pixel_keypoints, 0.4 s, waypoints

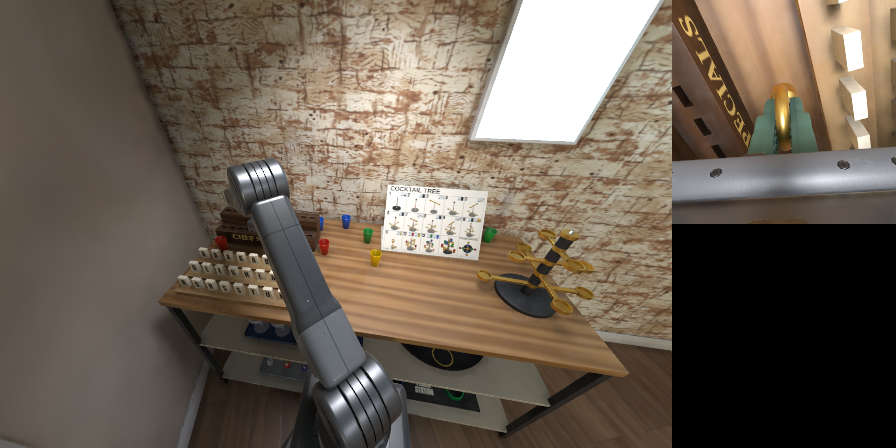R -289 63 929, -1 81 58, -36 54 -76, 10. Base. Head 9 36. Camera 1487, 0 -81 -58

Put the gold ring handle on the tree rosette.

R457472433461509434460513443 B500500500
